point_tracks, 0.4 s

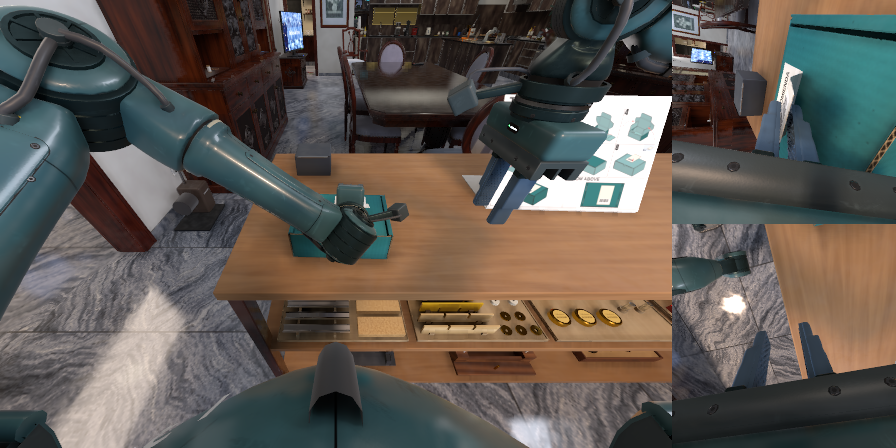R 218 -25 315, 0 75 66, 1 -66 75, 32. L 31 -44 507, 7 -29 95, -3 95 30, 9. Base. Head 0 42. Camera 1226, 0 -74 -67
0: (541.9, 113.6, 0.236)
1: (499.8, 216.9, 0.296)
2: (480.9, 194.6, 0.335)
10: (348.2, 217.9, 0.392)
11: (348.5, 209.7, 0.511)
12: (349.1, 197.1, 0.502)
base: (0.000, 0.000, 0.000)
head: (-0.001, 0.733)

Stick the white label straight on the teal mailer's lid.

0: (542.0, 113.5, 0.235)
1: (499.8, 216.8, 0.296)
2: (480.9, 194.6, 0.334)
10: (348.3, 215.9, 0.389)
11: (348.6, 208.0, 0.508)
12: (349.2, 195.2, 0.499)
